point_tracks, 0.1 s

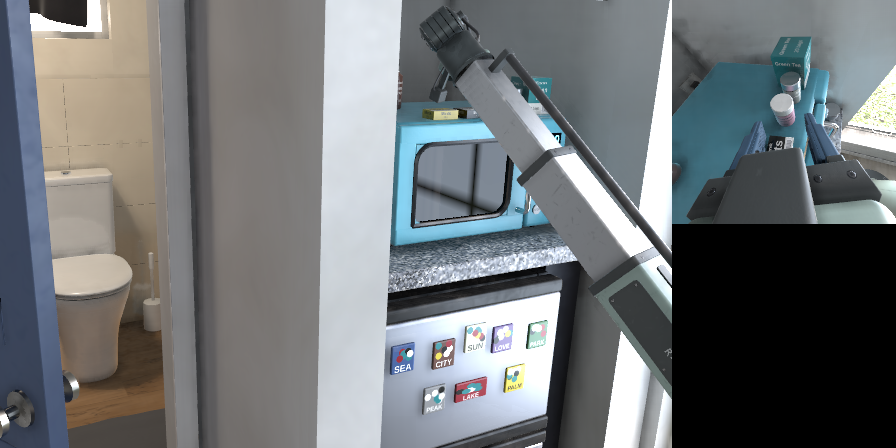R 305 -273 1441, 52 36 77, 77 20 -61, 57. Camera 1592, 2 -96 -27
0: (461.7, 58.2, 1.348)
1: (467.4, 88.4, 1.465)
2: (501.2, 91.4, 1.418)

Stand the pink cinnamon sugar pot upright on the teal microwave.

0: (468.3, 59.6, 1.364)
1: (473.8, 89.3, 1.481)
2: (507.3, 92.4, 1.433)
